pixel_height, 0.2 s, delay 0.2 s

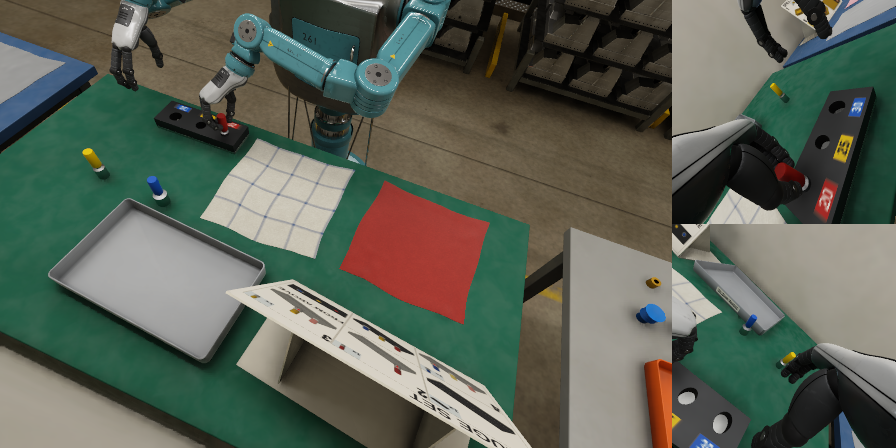R -390 523 724, 0 100 1, -39 1 -92, 80, tips 15 -1 124, 21 93 126, 4 94 125. L -227 612 684, -2 100 -2, 75 2 66, 16, tips 15 -30 124, 21 -62 126, 4 -60 125. Base. Camera 686, 8 84 54, 100 -9 0

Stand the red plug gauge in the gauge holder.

R113101146499505501479t500509500i500492500m500492500 L223104126500493500520t500512500i500488500m500487500 B500500500
